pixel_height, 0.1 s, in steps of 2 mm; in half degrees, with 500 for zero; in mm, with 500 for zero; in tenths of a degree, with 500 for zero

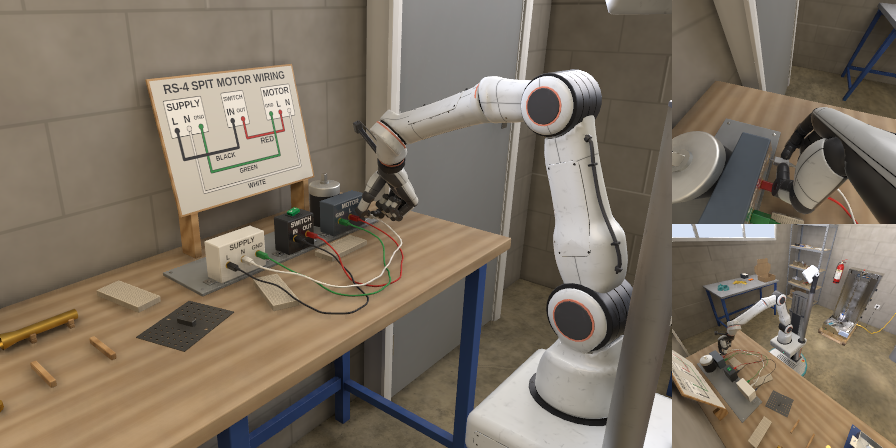R 78 522 1397, -50 86 12, 70 31 64, 0, tips 24 51 154, 26 79 157, 9 64 89, -15 61 79, -31 59 72. Base. Camera 1407, 0 36 93, 100 1 0

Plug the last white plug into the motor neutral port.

R366217443500500500501t503513495i503488493m500500500r500500500l501500500 B500500500
